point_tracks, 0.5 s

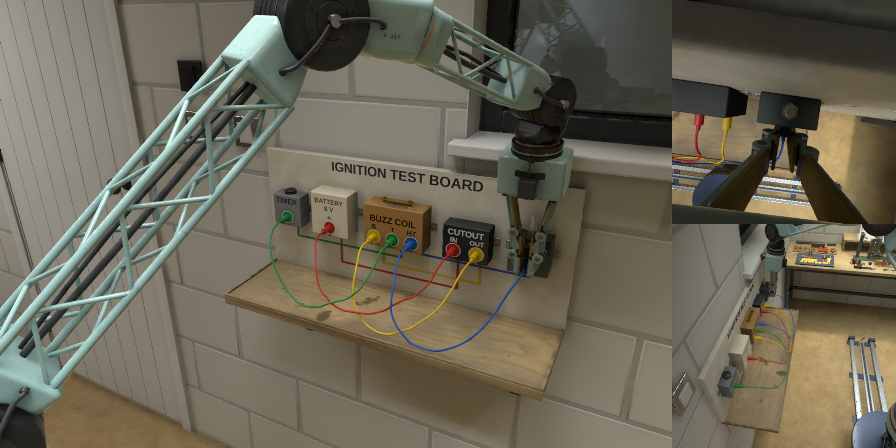R 387 79 1116, 8 88 46, 86 17 -47, 13. Camera 706, -3 -92 -39
0: (529.7, 209.0, 1.060)
1: (516.2, 260.0, 1.124)
2: (532.9, 263.3, 1.108)

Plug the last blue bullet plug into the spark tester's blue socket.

0: (529.8, 209.0, 1.060)
1: (512.6, 259.3, 1.127)
2: (536.9, 264.2, 1.104)
